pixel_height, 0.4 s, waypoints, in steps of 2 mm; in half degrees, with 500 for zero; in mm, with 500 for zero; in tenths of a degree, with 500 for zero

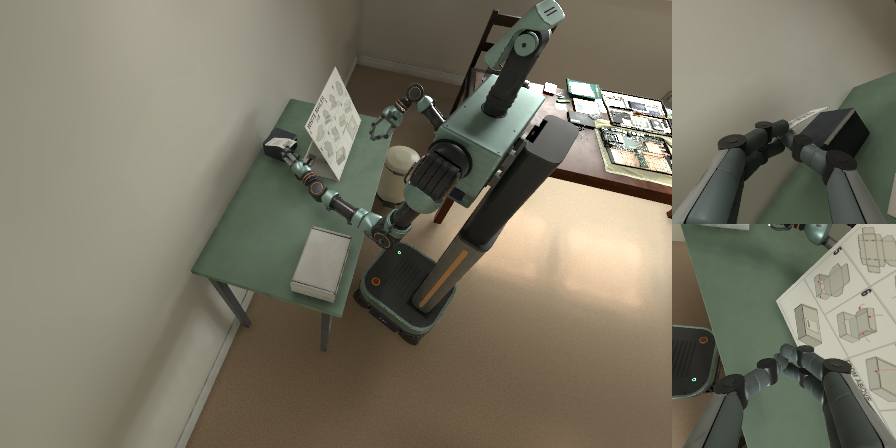R 211 962 1059, -60 74 -31, -73 -34 59, 0, tips 0 -4 145, 12 4 146, -12 6 146. L -151 954 953, -57 -8 82, 59 65 48, 0, tips 0 5 144, 12 -3 146, -12 -6 145. Base. Camera 1906, 4 84 53, 100 -5 0

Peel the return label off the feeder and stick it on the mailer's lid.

R373136472t500502500i500497499m500499499 L286156492501500500501t500498499i500503499m500500500
